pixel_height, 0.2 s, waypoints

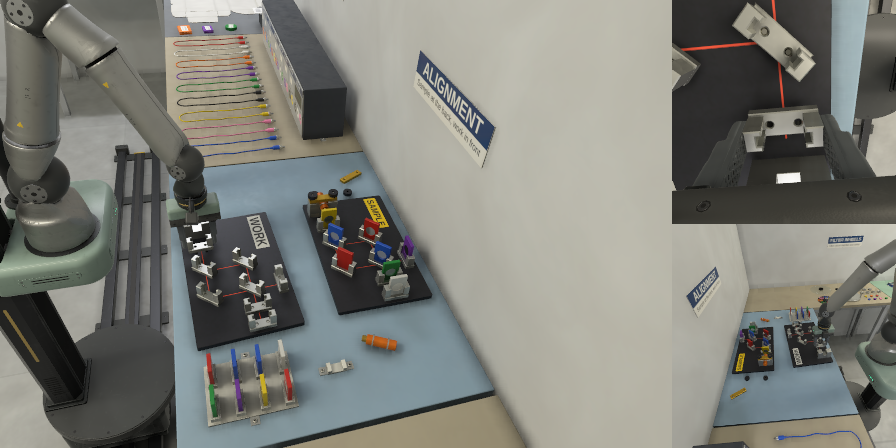R -275 812 813, 0 100 0, -94 0 -33, 57. Base. Camera 869, 4 67 74, 100 -7 0

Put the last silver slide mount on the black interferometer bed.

R199240054500500500490 B500500500
